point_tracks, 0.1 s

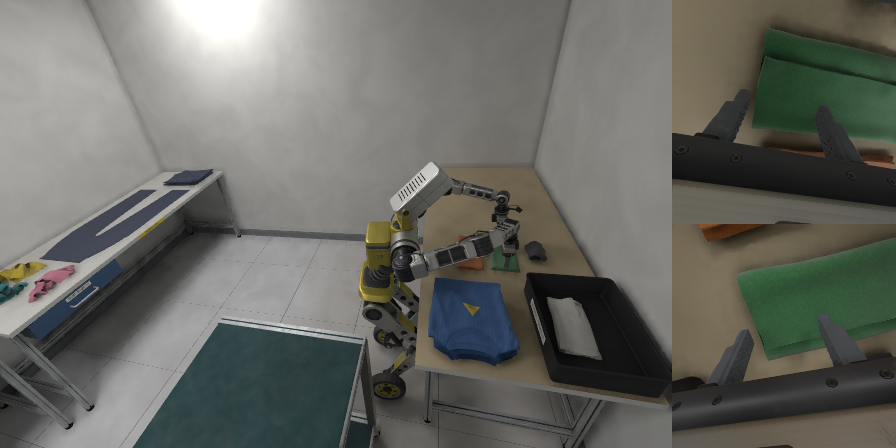R 819 168 1519, 21 76 61, 26 -65 72, 72. L 878 53 1681, 14 90 41, -30 44 -85, 72. Base. Camera 1913, -13 -83 -54
0: (507.2, 239.5, 1.446)
1: (505.3, 264.7, 1.486)
2: (503.0, 251.0, 1.552)
10: (500.6, 212.5, 1.632)
11: (500.1, 237.0, 1.642)
12: (497.7, 229.0, 1.720)
base: (0.000, 0.000, 0.000)

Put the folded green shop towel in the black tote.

0: (507.3, 239.6, 1.445)
1: (505.5, 264.8, 1.486)
2: (503.1, 251.0, 1.551)
10: (500.6, 212.5, 1.631)
11: (500.2, 237.0, 1.642)
12: (497.8, 229.0, 1.720)
